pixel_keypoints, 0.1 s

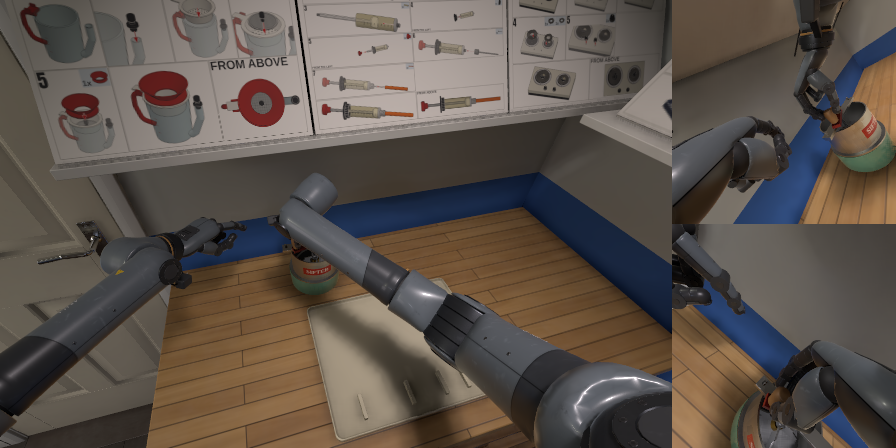R -104 37 804, -4 78 63, -39 -59 71, 18, tips 17 29 123, 25 64 125, 6 63 125, -14 43 56. L -265 59 749, 19 42 89, -41 86 -32, 0, tips 35 -77 94, 30 -110 121, 6 -40 65, -13 -37 60. Base. Camera 745, 0 -75 -66

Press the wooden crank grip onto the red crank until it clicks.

R457463500461528496457512503t500500500i500501500m500501500r500499500 L360505500387541500391530500t500500500i500500500m500500500r500500500 B500500500
